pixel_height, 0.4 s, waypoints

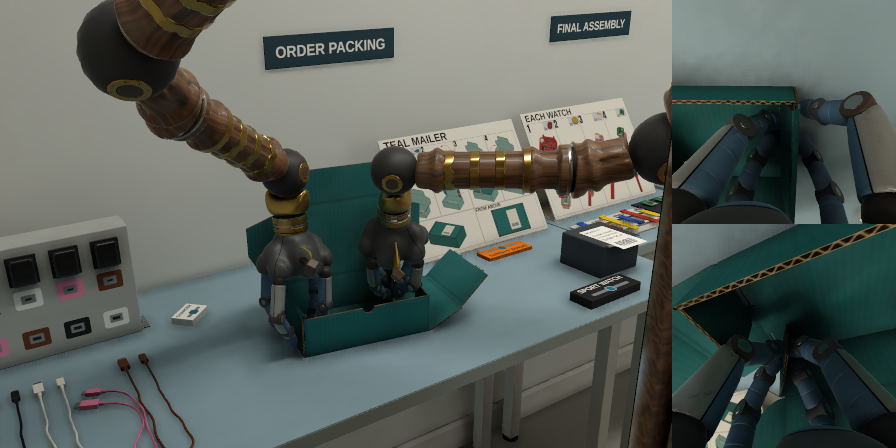R 91 546 1139, 1 94 34, -70 -24 68, 1, tips 0 -9 177, 11 3 178, 0 11 178, -10 -1 176. L -81 560 1018, 5 99 -10, -43 -7 -90, 47, tips 0 39 179, 14 -2 181, 0 -28 179, -31 1 180. Base. Camera 590, -1 34 94, 100 4 0

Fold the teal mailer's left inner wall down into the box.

R392292035499500500499t500520486i467497475m500467476r528501480 L298328030498500501492t500500500i494502497m500509500r502499499 B500500500
